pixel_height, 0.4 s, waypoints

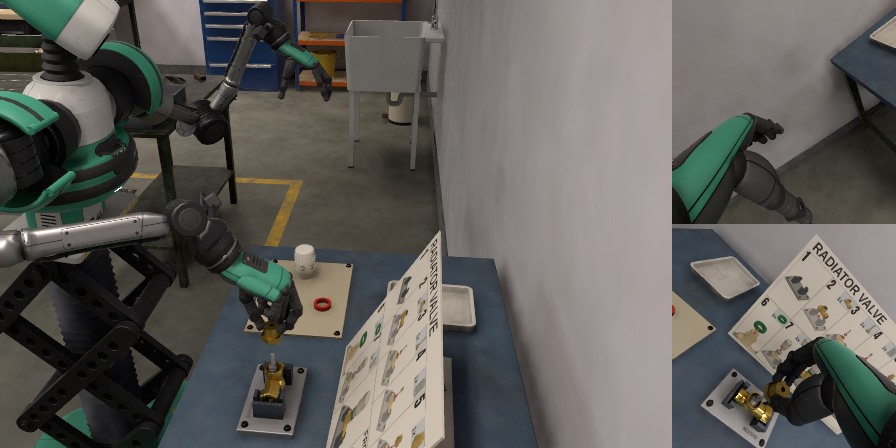R -103 569 722, 2 100 -1, 100 -1 3, 14, tips 15 32 124, 24 58 125, 6 62 125, -10 43 56, -22 42 51. L -83 427 1469, 0 100 0, -99 0 11, 96, tips 15 12 123, 21 -106 124, 4 -106 125, -13 -107 122, -28 -104 102. Base. Camera 726, 0 48 88, 100 0 0

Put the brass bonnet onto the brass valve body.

R269331136497500498487t501516495i499495498m500490496r500500500l500500500 L303095299 B500500500
